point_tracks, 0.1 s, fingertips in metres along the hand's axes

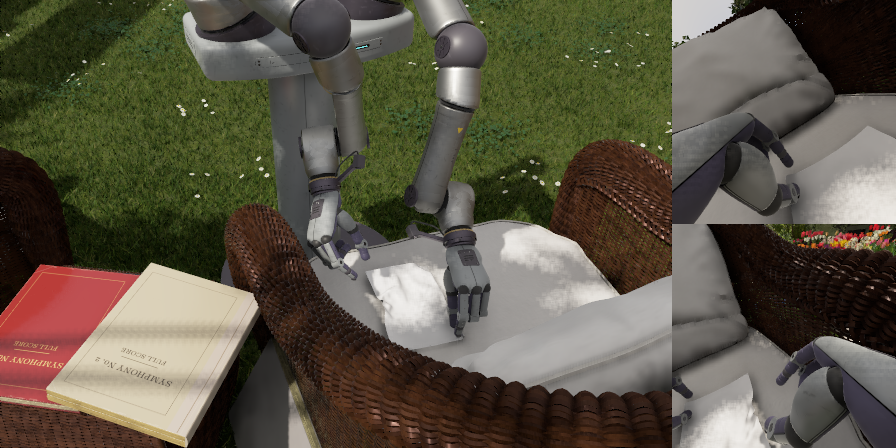R 39 78 1220, 57 77 27, -52 60 -61, 21, tips 16 21 137, 25 80 139, 5 36 98, -11 30 88. L 235 194 1195, -4 96 26, -21 -26 94, 4, tips 17 -33 137, 24 -70 138, 6 -37 99, -11 -31 88. Camera 1307, -1 -78 -62
0: (319.5, 215.3, 1.187)
1: (360.1, 256.4, 1.232)
2: (349.7, 269.6, 1.207)
3 thumb: (0.016, 0.021, 0.137)
4 index: (0.025, 0.080, 0.139)
5 middle: (0.005, 0.036, 0.098)
6 ring: (-0.011, 0.030, 0.088)
10: (463.2, 264.7, 1.163)
11: (454.9, 321.3, 1.206)
12: (459.9, 326.5, 1.183)
13 thumb: (0.017, -0.033, 0.137)
14 index: (0.024, -0.070, 0.138)
15 middle: (0.006, -0.037, 0.099)
16 ring: (-0.011, -0.031, 0.088)

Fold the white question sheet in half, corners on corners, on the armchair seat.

0: (319.6, 215.3, 1.187)
1: (360.2, 256.3, 1.232)
2: (349.6, 269.6, 1.207)
5 middle: (0.005, 0.036, 0.099)
10: (466.2, 263.2, 1.145)
11: (457.7, 320.7, 1.188)
12: (462.9, 326.1, 1.165)
13 thumb: (0.016, -0.032, 0.137)
15 middle: (0.005, -0.036, 0.098)
16 ring: (-0.011, -0.031, 0.089)
